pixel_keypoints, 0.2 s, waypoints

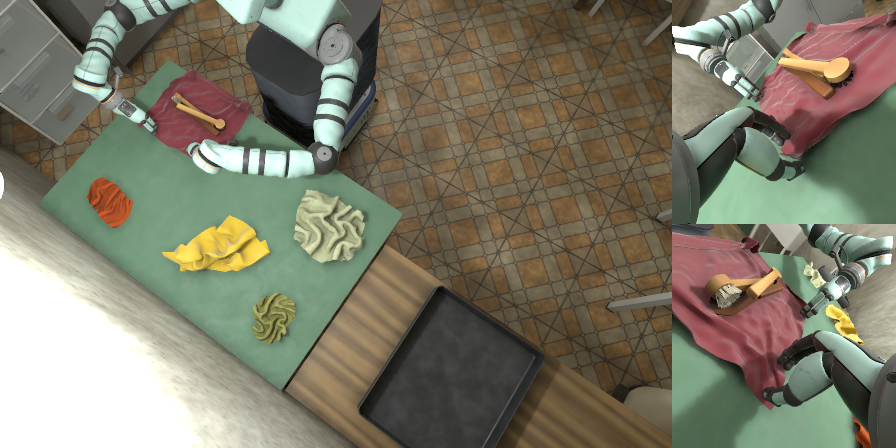R -578 -303 1355, 1 24 97, 82 55 -15, 36, tips 12 14 104, 18 62 105, 3 62 105. L -392 -193 1323, 0 25 97, 82 55 -14, 35, tips 13 -16 105, 18 -63 105, 3 -63 105. Base. Camera 1245, -1 -25 -97

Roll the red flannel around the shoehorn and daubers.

R295324502308347501317357503t500504500i500496500m500496500 L356377500375409500363397499t500497500i500504500m500505500
